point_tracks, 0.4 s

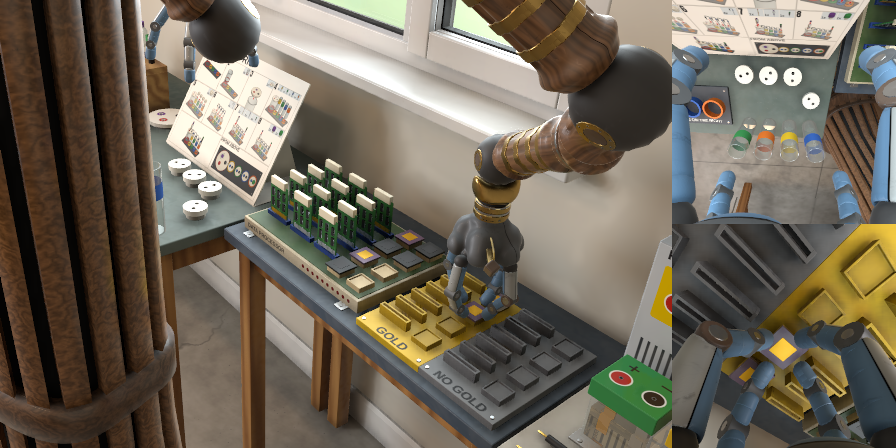R 249 141 1326, -5 87 50, -62 -42 66, 39, tips 0 -29 179, 30 0 179, 0 29 179, -30 0 179. L -283 -356 1567, -5 85 53, 100 8 -4, 195, tips 0 110 179, 110 0 179, 0 -110 179, -110 0 179. Base. Camera 791, 5 -86 -50
0: (484.3, 244.5, 1.266)
1: (486.7, 309.7, 1.306)
2: (462.1, 293.7, 1.345)
3: (0.000, -0.029, 0.179)
4: (0.030, 0.000, 0.179)
5: (0.000, 0.029, 0.179)
6: (-0.030, 0.000, 0.179)
10: (198.2, -2.2, 1.503)
11: (251.6, 58.5, 1.563)
12: (150.8, 51.3, 1.570)
13: (0.000, 0.110, 0.179)
14: (0.110, 0.000, 0.179)
15: (0.000, -0.110, 0.179)
16: (-0.110, 0.000, 0.179)
base: (0.000, 0.000, 0.000)

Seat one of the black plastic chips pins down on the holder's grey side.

0: (468.3, 221.8, 1.281)
1: (471.3, 287.0, 1.321)
2: (447.2, 271.6, 1.361)
3: (0.000, -0.029, 0.178)
5: (0.000, 0.030, 0.179)
10: (198.1, -2.2, 1.503)
11: (251.6, 58.4, 1.563)
12: (150.8, 51.4, 1.571)
